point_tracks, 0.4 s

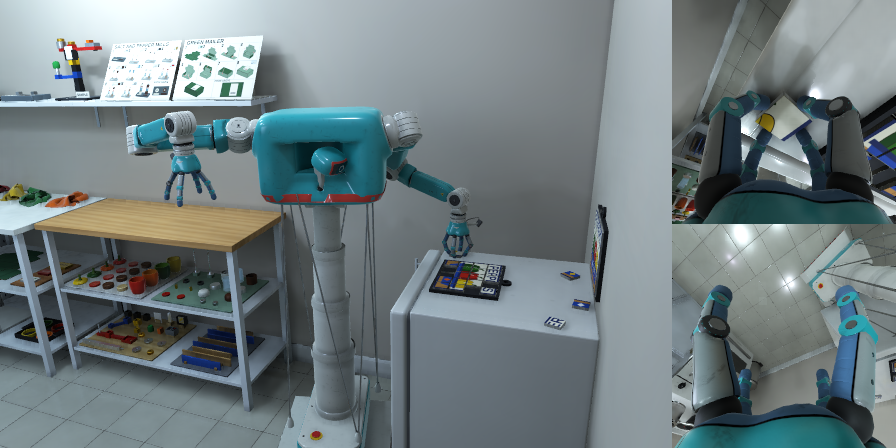R -433 -82 1560, 4 95 31, 99 0 -15, 126, tips 0 -73 123, 72 0 123, 0 72 123, -72 0 123. L 459 108 1990, 5 95 31, 86 12 -49, 44, tips 0 28 123, 29 0 123, 0 -30 123, -29 0 123. Base. Camera 756, -4 -95 -31
0: (183.8, 155.3, 1.522)
1: (166.0, 195.4, 1.570)
2: (212.7, 195.2, 1.549)
3: (0.000, -0.073, 0.123)
4: (0.072, 0.000, 0.123)
5: (0.000, 0.072, 0.123)
6: (-0.072, 0.000, 0.123)
10: (457.1, 221.4, 1.953)
11: (464.6, 252.8, 1.974)
12: (448.0, 250.3, 2.006)
13: (0.000, 0.028, 0.123)
14: (0.029, 0.000, 0.123)
15: (0.000, -0.030, 0.123)
16: (-0.029, 0.000, 0.123)
base: (0.000, 0.000, 0.000)

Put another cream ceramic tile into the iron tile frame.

0: (183.9, 155.3, 1.522)
1: (166.1, 195.3, 1.570)
2: (212.7, 195.1, 1.549)
10: (457.1, 219.8, 1.951)
11: (462.3, 250.9, 1.977)
12: (450.3, 249.1, 2.000)
13: (0.000, 0.019, 0.121)
14: (0.017, 0.000, 0.119)
15: (0.000, -0.018, 0.119)
16: (-0.019, 0.000, 0.119)
